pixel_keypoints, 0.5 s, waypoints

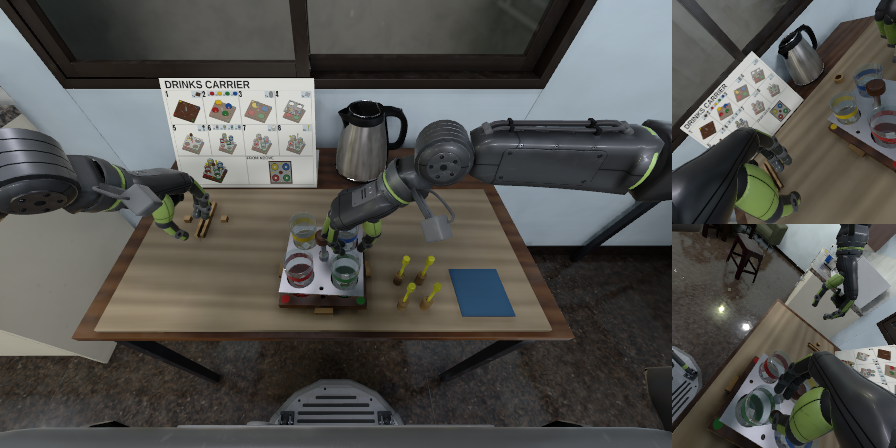R 27 40 480, -1 62 79, -100 -3 2, 20, tips 15 29 124, 24 63 125, 6 64 125, -10 42 58, -22 41 52. L -254 -2 468, 0 62 78, -29 75 -60, 33, tips 15 -23 125, 23 -71 126, 6 -70 126, -10 -40 66, -22 -39 59. Base. Head 0 52. Camera 586, 0 -62 -78

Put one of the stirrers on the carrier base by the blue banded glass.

R588443464583522462557511481t500500500i500501500m500501500r500498507l501499506 L408423547419513545432486531t500496500i500504500m500503499r500499500l501500500 B500500500
